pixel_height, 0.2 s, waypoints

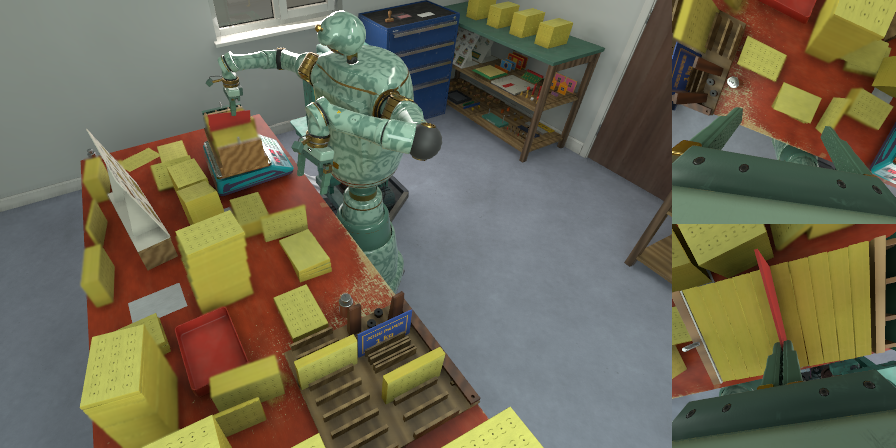R -483 839 1638, -12 99 -5, -40 0 92, 2. L -104 743 995, -19 97 -15, -61 0 79, 110. Base. Camera 1156, -3 68 73, 100 4 0

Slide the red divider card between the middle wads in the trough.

R235116293499500502498 L311180412 B500500500
